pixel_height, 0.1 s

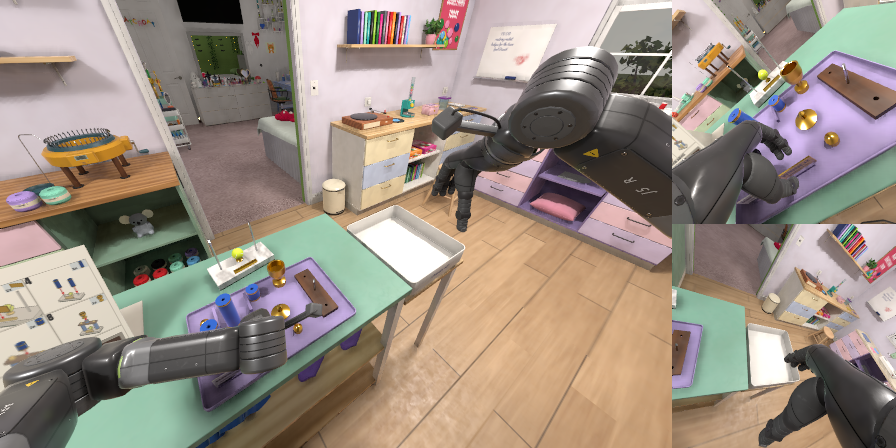R 213 240 369, 0 100 0, 1 0 100, 96, tips 15 -12 123, 21 106 124, 4 106 125, -13 107 122, -28 104 102. L -160 561 270, 0 100 0, 57 0 -82, 32, tips 15 -22 125, 24 -68 126, 7 -69 125, -10 -40 66, -21 -39 60. Base. Head 0 37. Camera 620, 0 61 79, 100 0 0

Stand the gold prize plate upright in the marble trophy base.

R448205380 L269342053500500500490t500494500i500506500m500505500r500501499l500500500 B500500500
